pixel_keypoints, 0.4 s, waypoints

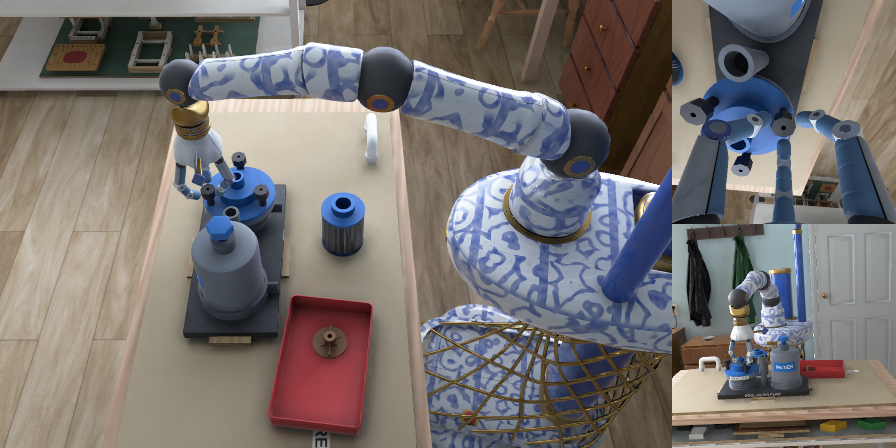R -248 -72 1220, 0 62 78, -94 -28 21, 34, tips 0 -25 147, 21 12 147, -22 12 147. Base. Camera 1874, 0 -62 -78

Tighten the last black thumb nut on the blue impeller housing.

R361376499382436511360450488t500500500i500500500m500500500
